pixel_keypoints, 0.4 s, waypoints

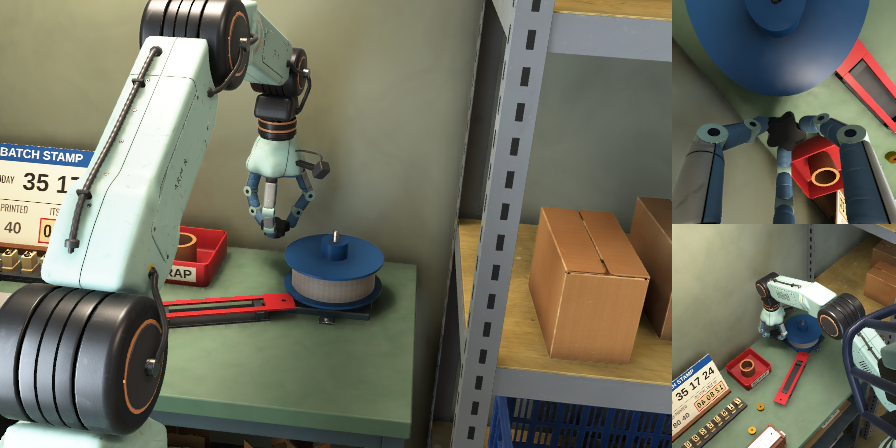R -99 -3 1352, -5 91 41, -92 12 -38, 37, tips 0 -27 145, 24 15 146, -22 13 146. Base. Camera 659, 5 -91 -41

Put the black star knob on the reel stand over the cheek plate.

R485347447491454451471463446t500529484i463477474m536478473 B500500500
